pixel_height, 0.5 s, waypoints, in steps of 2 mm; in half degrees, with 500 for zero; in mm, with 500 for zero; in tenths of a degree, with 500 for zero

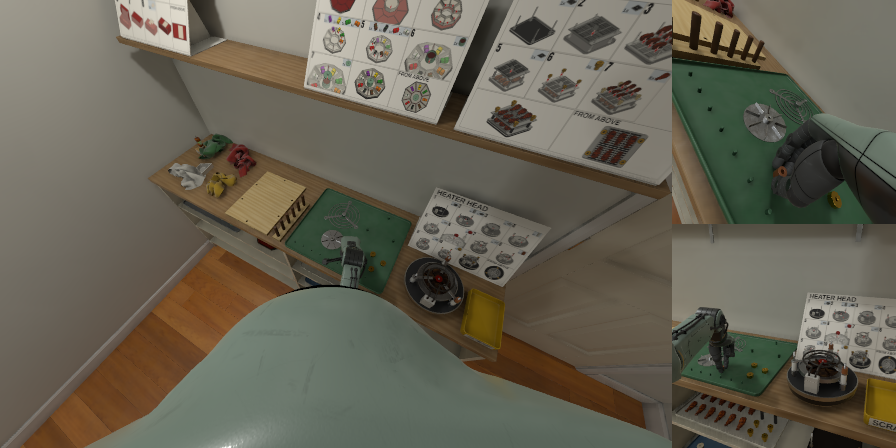R 46 920 449, 0 100 0, 7 0 100, 10, tips 20 40 148, 32 68 150, 8 69 150, -13 51 67. Base. Camera 1807, 0 83 56, 100 0 0

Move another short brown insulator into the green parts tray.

R356250474499518500518t500493500i499510500m500510500r500498511 B500500500
